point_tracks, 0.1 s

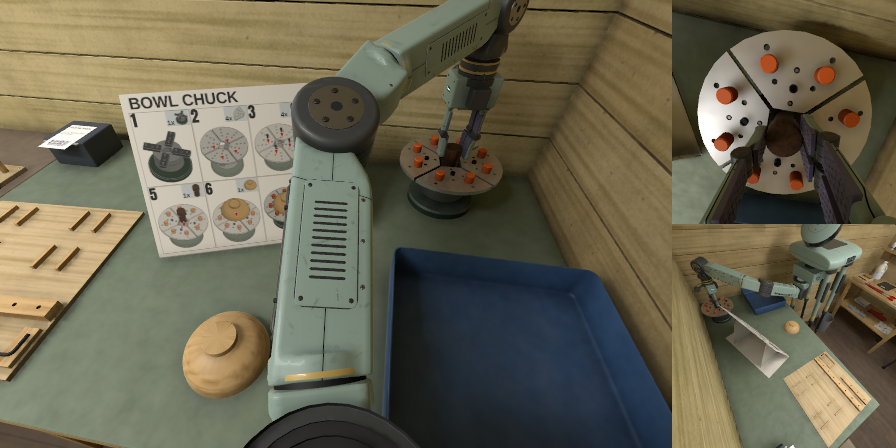R 248 -162 643, 0 71 70, 100 -2 2, 36. Base. Head -2 45. Camera 1329, 0 -71 -71
0: (470.4, 87.9, 0.559)
1: (439.5, 146.3, 0.643)
2: (465.7, 145.9, 0.644)
base: (0.000, 0.000, 0.000)
head: (-0.035, 0.785)

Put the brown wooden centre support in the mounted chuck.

0: (470.2, 88.6, 0.560)
1: (436.7, 146.8, 0.644)
2: (468.2, 146.4, 0.645)
head: (-0.037, 0.786)
